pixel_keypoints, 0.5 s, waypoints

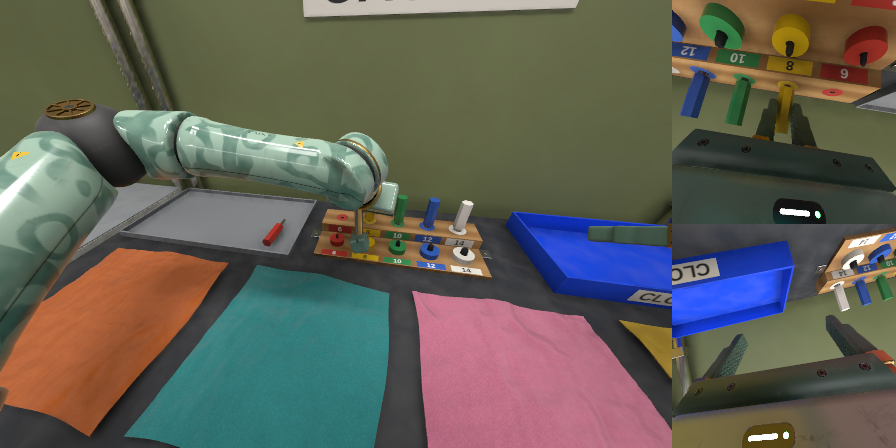R 409 16 299, -7 -1 100, -100 -5 -7, 110. L 73 -36 476, 27 13 95, -93 -21 29, 20. Base. Head 20 36. Camera 318, 0 -81 -58

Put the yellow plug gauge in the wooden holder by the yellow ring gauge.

R921530500 L524450503519470509547478495 B500500500
